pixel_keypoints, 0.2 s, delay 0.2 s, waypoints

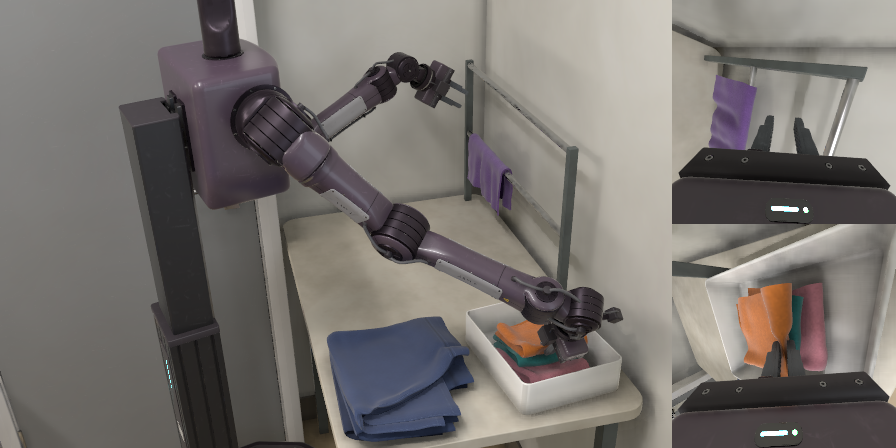R 434 249 1598, -6 45 89, 27 87 -42, 8. L 334 -340 2107, 79 29 54, 45 -87 -20, 29. Base. Camera 1081, -7 -88 -47

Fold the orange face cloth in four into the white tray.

R729651500704662503715699497 L590285500626299500617323500 B501501500
